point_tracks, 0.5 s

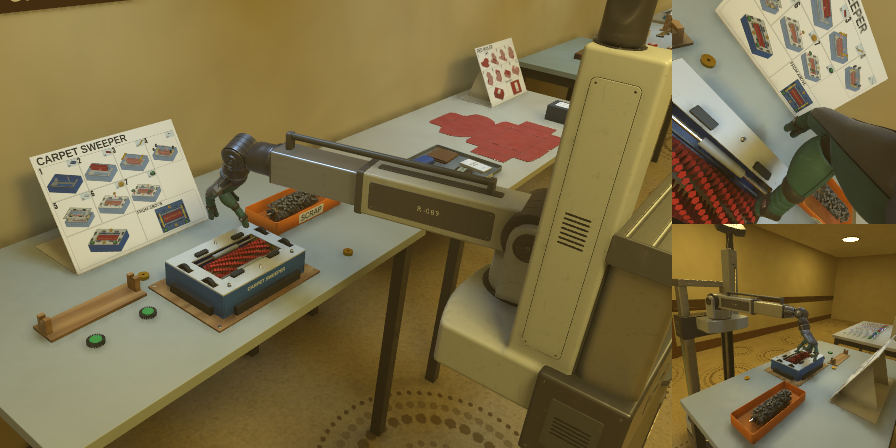R -270 -13 1645, 21 81 55, -79 -19 58, 93, tips 15 -10 122, 24 104 119, 6 105 123, -9 33 83, -19 33 74. Base. Camera 912, 8 -88 -48
0: (212.6, 177.3, 1.579)
1: (243.5, 222.0, 1.612)
2: (212.3, 213.5, 1.678)
3: (0.015, -0.010, 0.122)
4: (0.024, 0.104, 0.119)
5: (0.006, 0.105, 0.123)
6: (-0.009, 0.033, 0.083)
7: (-0.019, 0.033, 0.074)
base: (0.000, 0.000, 0.000)

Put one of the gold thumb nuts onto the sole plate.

0: (193.5, 179.8, 1.554)
1: (221.1, 224.1, 1.600)
2: (191.3, 218.7, 1.641)
3: (0.015, 0.005, 0.122)
4: (0.024, 0.091, 0.122)
5: (0.006, 0.090, 0.123)
6: (-0.008, 0.031, 0.077)
7: (-0.018, 0.033, 0.071)
